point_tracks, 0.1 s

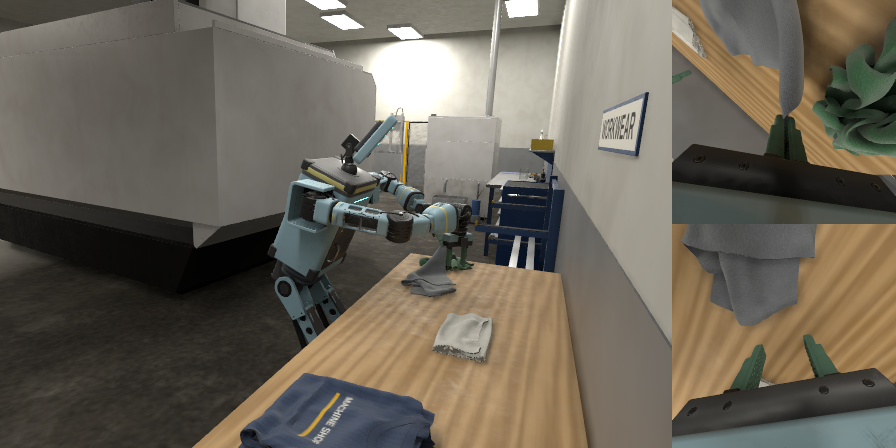R 487 157 1744, -2 98 20, 95 -4 32, 54. L 521 98 2086, 34 82 -46, 32 36 88, 3. Base. Camera 1449, 2 -98 -20
0: (457.2, 232.8, 1.720)
1: (447.0, 262.2, 1.732)
2: (462.6, 260.9, 1.756)
10: (431.1, 223.0, 2.142)
11: (442.4, 243.9, 2.096)
12: (441.9, 242.4, 2.076)
base: (0.000, 0.000, 0.000)

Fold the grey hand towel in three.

0: (457.3, 232.7, 1.721)
1: (447.0, 262.2, 1.733)
2: (462.6, 260.9, 1.756)
10: (430.8, 223.1, 2.137)
11: (442.1, 244.0, 2.090)
12: (441.7, 242.7, 2.073)
base: (0.001, 0.006, 0.000)
